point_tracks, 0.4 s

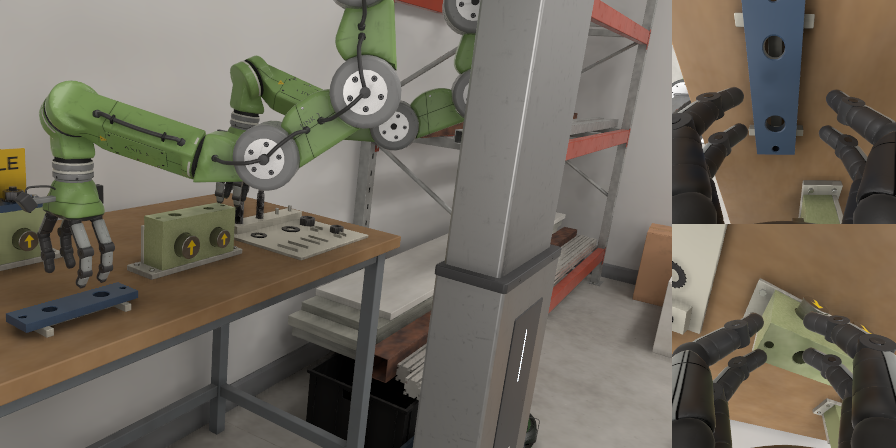R -224 -61 1322, -21 94 25, -9 24 -97, 33, tips 18 -24 147, 18 24 146, -18 25 147, -18 -25 147. L -421 73 993, -8 96 25, -82 -21 54, 70, tips 18 44 147, 18 -42 147, -18 -42 147, -18 43 147. Base. Camera 426, 9 -96 -25
0: (240.4, 140.4, 1.292)
1: (234.1, 192.5, 1.348)
2: (228.0, 197.4, 1.297)
3: (0.018, -0.024, 0.147)
4: (0.018, 0.024, 0.146)
5: (-0.018, 0.025, 0.147)
6: (-0.018, -0.025, 0.147)
10: (72.9, 195.9, 0.963)
11: (58.7, 261.2, 1.018)
12: (91.4, 275.3, 0.969)
13: (0.018, 0.044, 0.147)
14: (0.018, -0.042, 0.147)
15: (-0.018, -0.042, 0.147)
16: (-0.018, 0.043, 0.147)
base: (0.000, 0.000, 0.000)

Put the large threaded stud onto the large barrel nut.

0: (237.0, 133.2, 1.405)
1: (229.6, 182.1, 1.456)
2: (235.1, 186.9, 1.409)
3: (0.018, -0.025, 0.147)
4: (0.018, 0.025, 0.146)
5: (-0.018, 0.026, 0.146)
10: (73.0, 196.3, 0.963)
11: (58.7, 261.6, 1.018)
12: (91.5, 275.8, 0.969)
13: (0.018, 0.043, 0.147)
14: (0.018, -0.043, 0.147)
15: (-0.018, -0.043, 0.147)
